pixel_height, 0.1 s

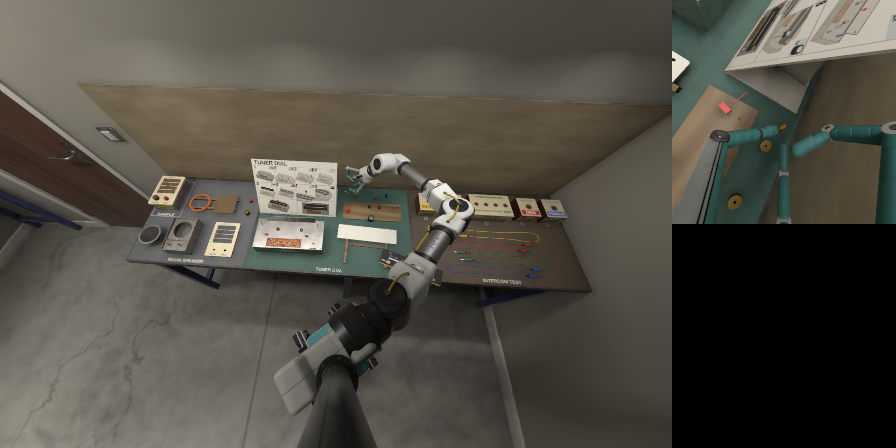R 77 972 737, -41 87 26, 12 -22 97, 21, tips 0 -17 200, 14 8 146, -16 9 199. Base. Head -35 62. Camera 1080, 0 89 46, 100 0 0

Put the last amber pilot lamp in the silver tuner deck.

R350183068499504494501i500500501m500500500 B500500500 E501500
